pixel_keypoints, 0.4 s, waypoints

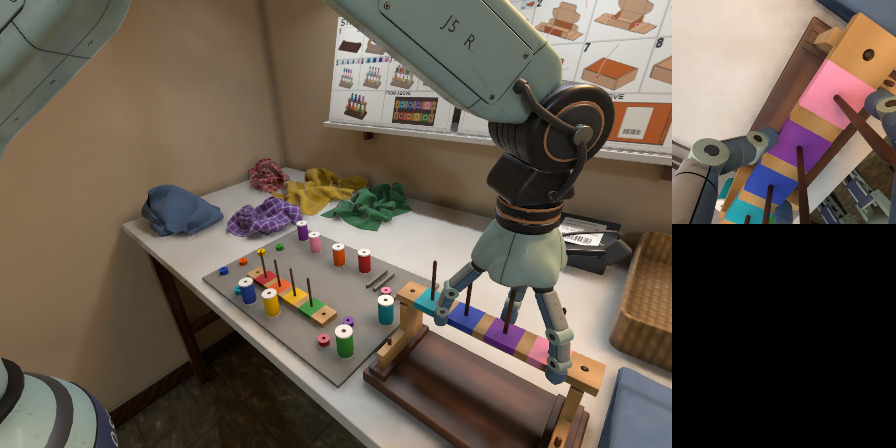R 215 126 421, 11 86 49, -68 42 -60, 95, tips 0 -14 148, 66 37 147, -66 38 147. Base. Camera 1228, -8 -89 -46

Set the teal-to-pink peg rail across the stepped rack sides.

R682528500683606504647691495t500493498i500502500m499502498
